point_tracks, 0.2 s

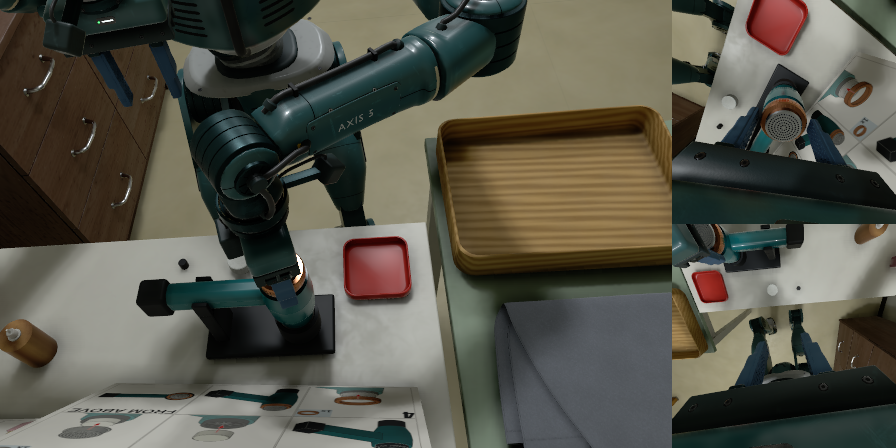R -214 -155 600, 9 55 83, -98 18 -2, 46. L -67 56 622, 9 55 83, 30 78 -55, 68. Base. Camera 710, -9 -55 -83
0: (100.6, -7.5, 0.501)
1: (177.0, 83.2, 0.601)
2: (119.8, 93.3, 0.600)
10: (256.8, 212.6, 0.522)
11: (287.9, 301.6, 0.598)
12: (269.9, 240.2, 0.646)
base: (0.000, 0.000, 0.000)

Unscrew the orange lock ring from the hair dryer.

0: (100.5, -7.8, 0.501)
1: (177.0, 83.0, 0.601)
2: (119.8, 93.0, 0.600)
10: (256.8, 212.7, 0.523)
11: (270.9, 303.6, 0.599)
12: (285.9, 238.4, 0.646)
